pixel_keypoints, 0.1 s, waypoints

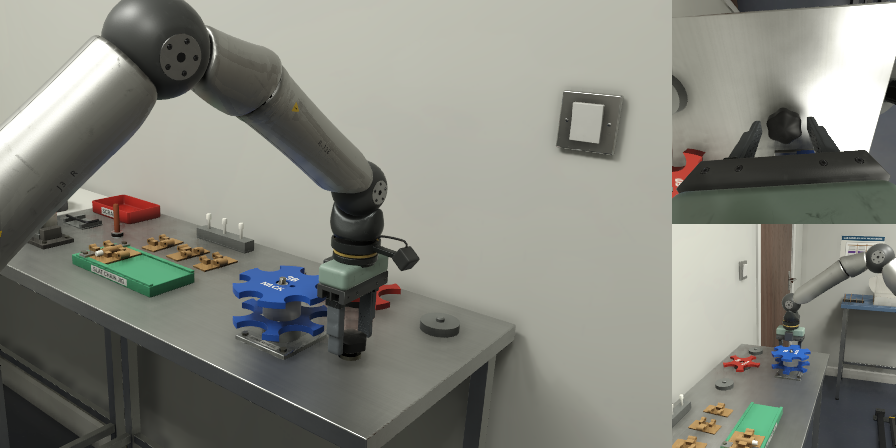R 22 164 975, -4 96 28, -59 20 -78, 65. Base. Camera 465, 4 -96 -29

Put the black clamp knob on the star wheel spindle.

R518552500 B500501500
